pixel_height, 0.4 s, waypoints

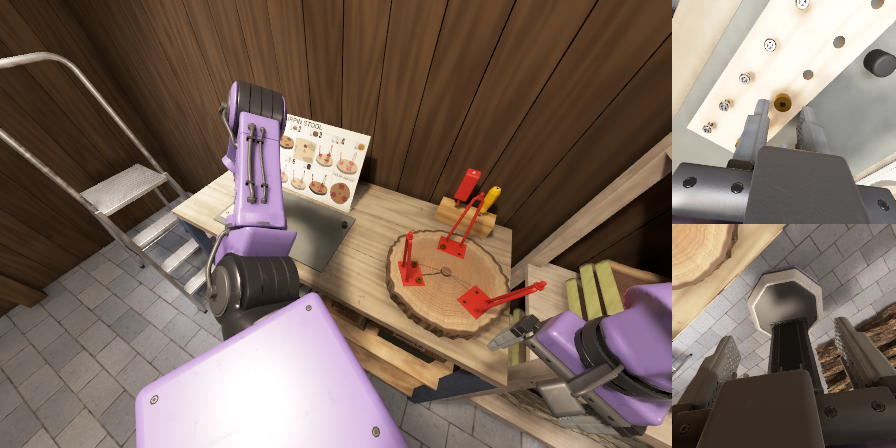R 283 388 47, 0 100 0, 53 0 -85, 94. L -298 604 597, 0 100 0, -2 0 100, 29. Base. Head 58 49. Camera 665, 0 75 66, 100 0 0

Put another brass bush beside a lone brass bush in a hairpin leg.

R531375277 L258214035500499500500 B500500500
